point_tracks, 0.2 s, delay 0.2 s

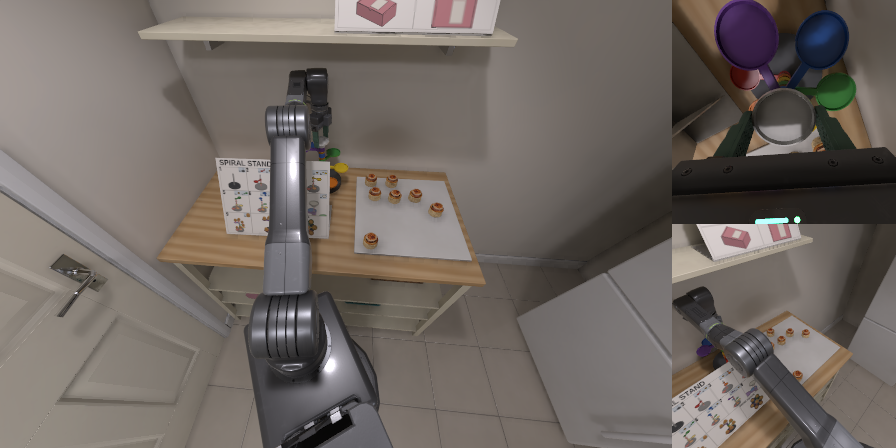R -63 -356 955, 0 64 77, 46 -68 57, 67. Base. Head -24 50. Camera 1578, 0 -64 -77
0: (318.8, 110.6, 0.863)
1: (315.0, 144.3, 0.931)
2: (325.3, 134.8, 0.980)
base: (0.000, 0.000, 0.000)
head: (-0.420, 0.873)

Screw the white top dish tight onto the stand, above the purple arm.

0: (318.7, 110.6, 0.863)
1: (310.9, 141.4, 0.945)
2: (329.2, 137.7, 0.965)
head: (-0.422, 0.871)
